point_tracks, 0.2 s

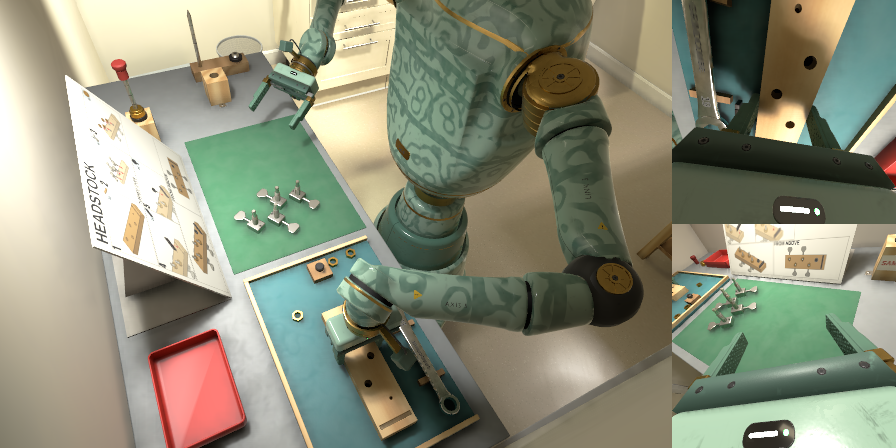R -151 -264 1035, -50 85 -17, -85 -44 29, 110. L 39 217 748, -4 61 79, -91 31 -29, 63. Base. Camera 751, 5 -61 -79
0: (298.2, 74.1, 1.055)
1: (294.5, 123.5, 1.016)
2: (251.1, 103.6, 1.054)
10: (363.9, 317.5, 0.653)
11: (335.9, 357.1, 0.736)
12: (378.2, 338.4, 0.760)
base: (0.000, 0.000, 0.000)

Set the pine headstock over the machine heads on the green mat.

0: (298.2, 73.9, 1.055)
1: (294.6, 123.3, 1.016)
2: (251.2, 103.4, 1.053)
10: (365.3, 304.6, 0.626)
11: (338.9, 346.6, 0.710)
12: (377.0, 328.8, 0.732)
